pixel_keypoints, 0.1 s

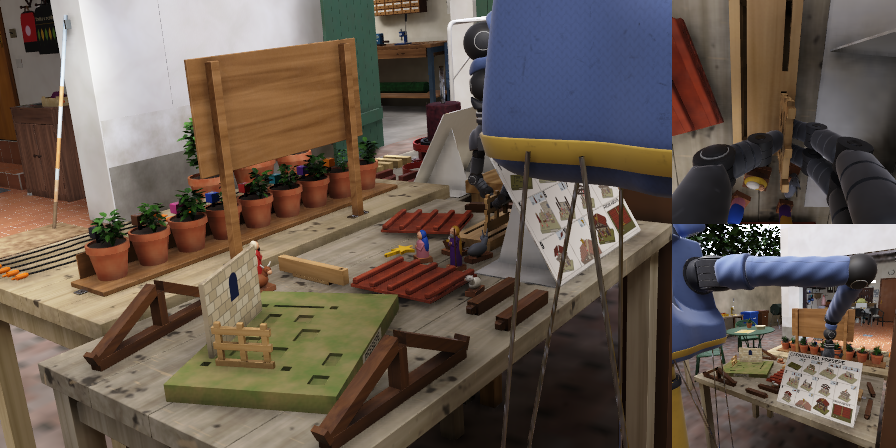R 373 -60 1776, 13 97 23, 74 6 -67, 0, tips 0 -11 176, 15 11 177, -15 10 178. Base. Camera 554, -9 -96 -26

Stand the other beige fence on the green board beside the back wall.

R653382498652457500661457497t500517491i500487494m500486494 B500500500
